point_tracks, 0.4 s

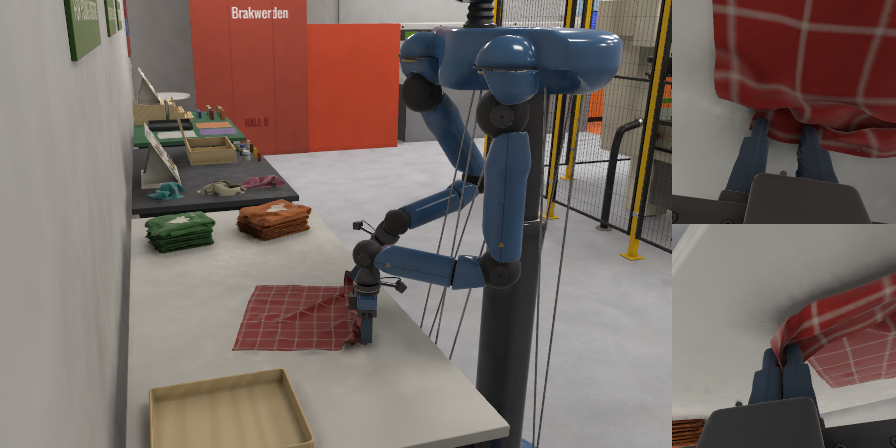R 57 157 1948, -55 73 41, -29 30 -91, 6. L 80 288 1638, 0 95 32, 4 -32 95, 27. Base. Camera 800, 0 -95 -31
0: (375.6, 246.2, 1.899)
1: (354.4, 272.2, 1.960)
2: (352.2, 275.3, 1.936)
10: (366.1, 291.6, 1.600)
11: (365.6, 329.4, 1.660)
12: (365.6, 338.1, 1.616)
base: (0.000, 0.000, 0.000)

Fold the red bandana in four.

0: (375.6, 246.2, 1.899)
1: (354.5, 272.1, 1.961)
2: (352.1, 275.4, 1.936)
10: (366.2, 293.3, 1.602)
11: (365.7, 331.1, 1.662)
12: (365.8, 339.8, 1.617)
